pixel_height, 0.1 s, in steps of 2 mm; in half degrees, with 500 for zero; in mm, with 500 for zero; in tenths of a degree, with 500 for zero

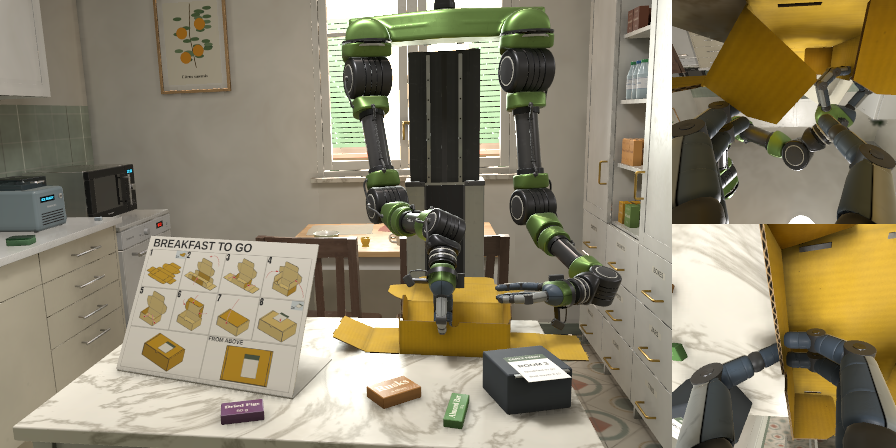R 211 471 1211, -3 99 -13, 21 13 97, 0, tips 0 -8 128, 12 8 130, -12 8 129. L 371 423 1313, -98 8 20, -21 -14 -97, 78, tips 0 48 145, 12 -48 147, -12 -47 146. Base. Camera 1381, -1 18 98, 100 4 0

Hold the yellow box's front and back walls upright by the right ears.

R441333455499500500501t500512493i500488494m500485487 L504297479508500498501t500500500i500500500 B500500500
